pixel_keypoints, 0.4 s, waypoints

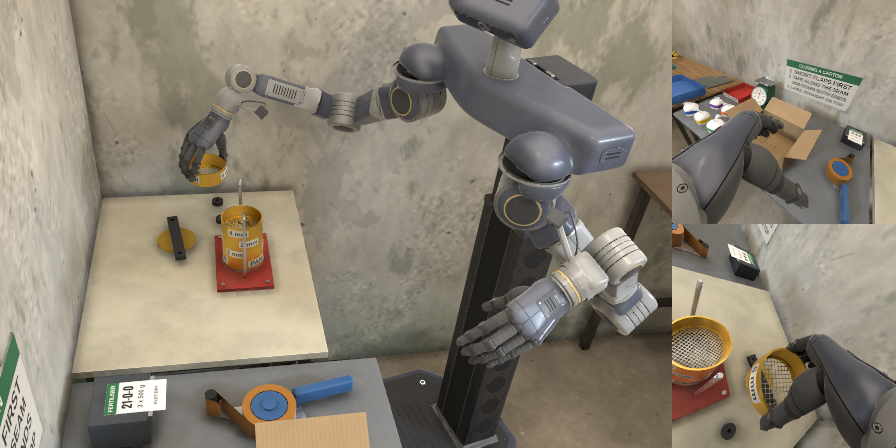R -321 -140 1693, -15 78 61, -61 41 -68, 96, tips 15 -10 123, 21 103 125, 4 101 125, -13 98 122, -27 93 108. L 226 160 1082, -69 38 61, 48 -40 78, 96, tips 15 12 123, 21 -106 124, 4 -106 125, -13 -107 122, -28 -104 102. Base. Camera 1132, 7 -80 -59

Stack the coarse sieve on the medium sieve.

R392344454406398454374420459t500531504i499487503m502482500r500498500l500500500 L705613500650621500628677500t500500500 B500500500
